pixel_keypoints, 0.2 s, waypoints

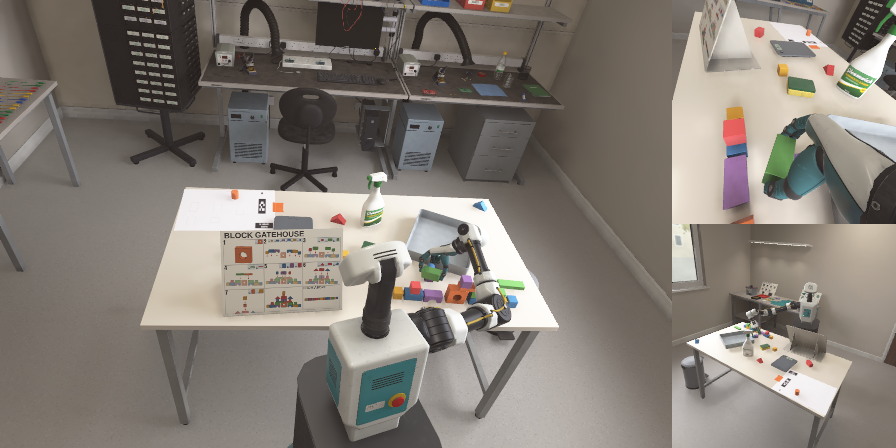R 368 187 1698, -26 92 30, -81 -38 44, 67, tips 16 3 125, 23 85 126, 7 85 125, -9 41 57, -21 41 52. Base. Camera 1256, 10 -77 -63

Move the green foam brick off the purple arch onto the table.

R598524505598572501582562504t500513500i499495500m500493499r499500500l500500500 B500500500
